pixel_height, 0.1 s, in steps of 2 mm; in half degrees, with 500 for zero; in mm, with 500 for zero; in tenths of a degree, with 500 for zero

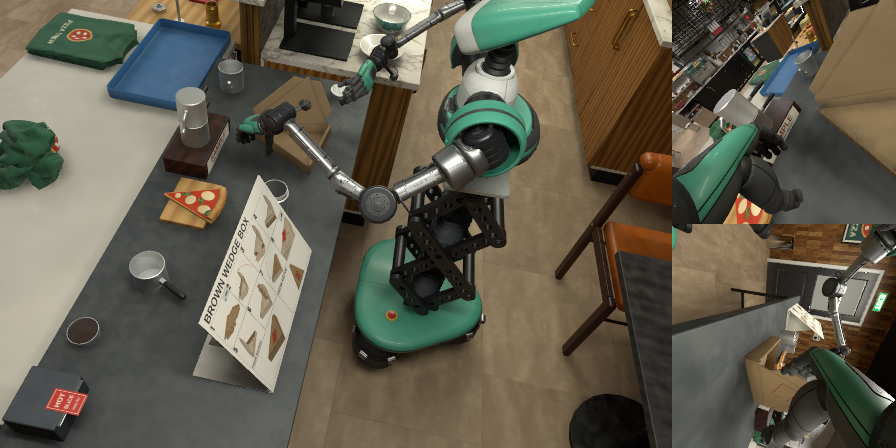R 136 1101 1468, -84 53 -11, 11 -4 -99, 79, tips 14 -6 123, 19 86 129, 4 91 125, -13 106 121, -28 104 102. L -113 1068 1157, -2 100 4, 68 4 -73, 60, tips 15 -9 124, 21 -84 126, 4 -84 125, -12 -85 122, -28 -87 110. Base. Camera 2096, 8 77 63, 99 -10 0

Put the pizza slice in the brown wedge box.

R342093497500500500501t499500500i500500500r500500500l500500500 L249152510502481504501t500500500i500500500m500500500r500500500l500501500 B500500500
